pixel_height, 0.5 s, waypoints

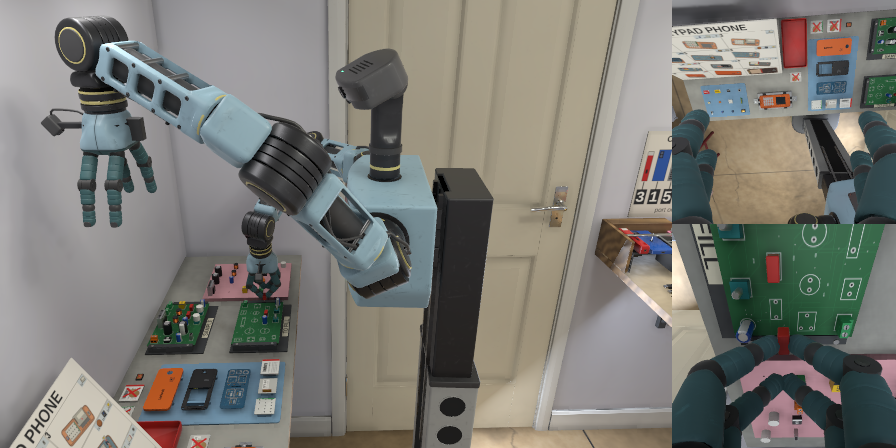R -203 761 1258, -1 98 20, -100 0 -3, 4, tips 18 -10 130, 19 10 130, -19 5 131, -19 -7 131. L -318 279 717, 0 100 0, 5 0 100, 112, tips 19 66 131, 19 -66 131, -19 -66 131, -19 66 131. Base. Camera 813, 0 41 91, 100 0 0

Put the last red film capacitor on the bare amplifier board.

R266295039499500500496t500506497i500491496m500489495r500511495 L122199534500500500500 B500500500
